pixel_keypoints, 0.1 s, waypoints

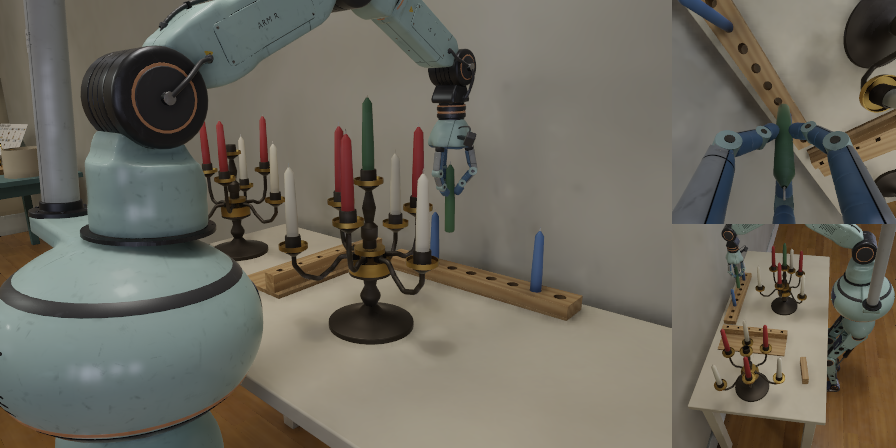R 249 -78 1122, 4 96 26, -95 -4 31, 14, tips 0 -15 147, 13 7 147, -13 8 147. Base. Camera 1172, -3 -96 -26

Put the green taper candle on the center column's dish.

R580331509585415511575414506t500511495i485492492m513491493 B500500500
